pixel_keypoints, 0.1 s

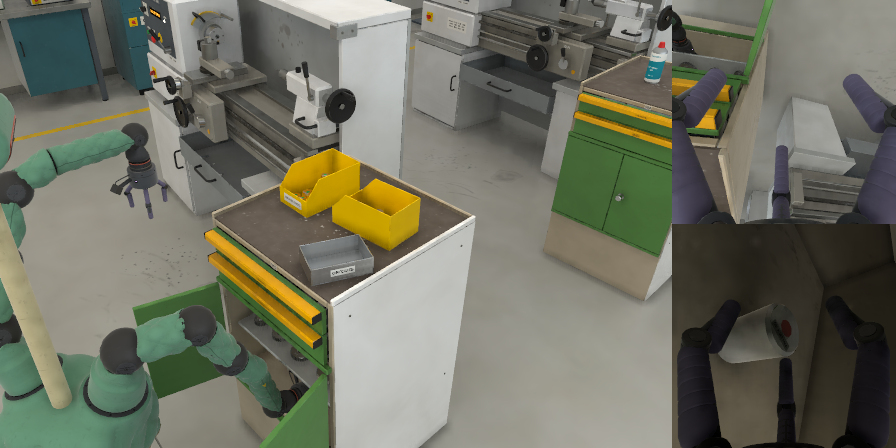R -26 565 2094, 71 -10 69, 22 -91 -36, 81. L -573 -47 1830, 1 83 55, -98 -10 17, 102. Camera 1707, -1 -83 -55

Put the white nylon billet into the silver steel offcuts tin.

R469750503491752503497718503 L307425500296473500333479500
